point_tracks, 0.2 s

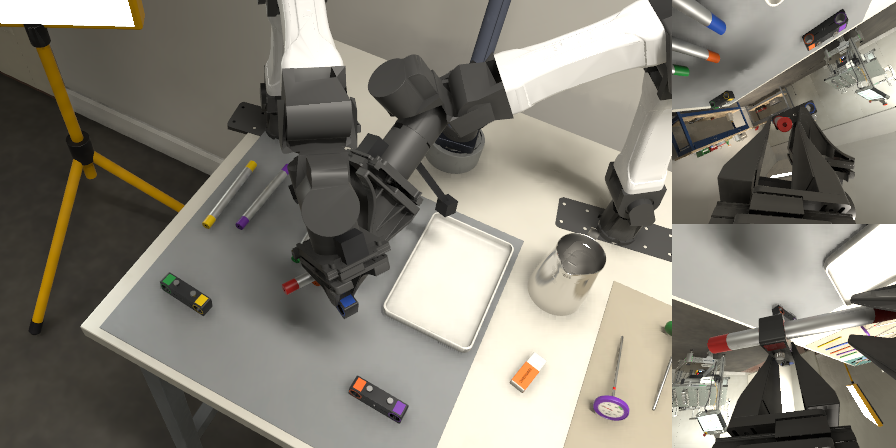R 5 88 801, 26 87 41, 86 -40 32, 20. L 43 26 843, -59 81 -6, 46 27 -84, 32. Camera 1640, 7 -58 -81
0: (313.0, 208.5, 0.752)
1: (325.4, 299.5, 0.795)
2: (352.4, 285.7, 0.808)
10: (419.9, 170.0, 0.850)
11: (377.9, 248.8, 0.821)
12: (358.0, 237.0, 0.865)

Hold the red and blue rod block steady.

0: (307.6, 210.6, 0.751)
1: (324.1, 299.8, 0.796)
2: (344.3, 289.4, 0.805)
10: (431.3, 149.8, 0.843)
11: (391.9, 231.7, 0.817)
12: (366.4, 215.6, 0.870)
